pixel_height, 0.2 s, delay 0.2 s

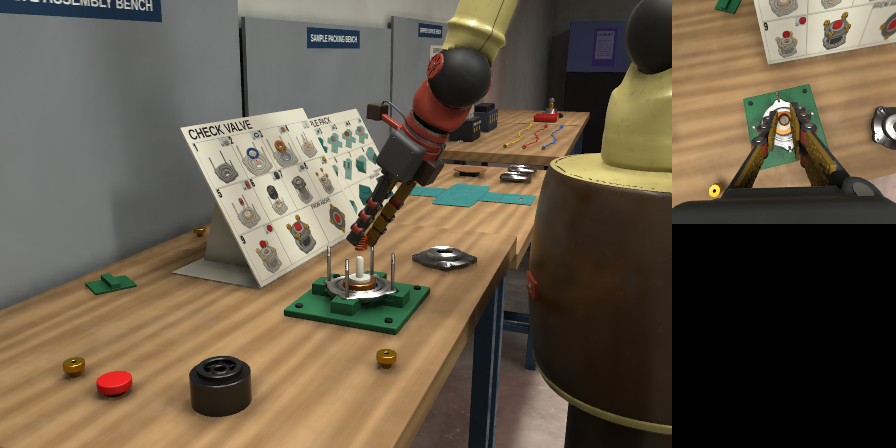R 40 268 960, -44 85 30, 57 0 82, 19. Base. Camera 390, 0 26 97, 100 0 0

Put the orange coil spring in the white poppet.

R361236112500500500492
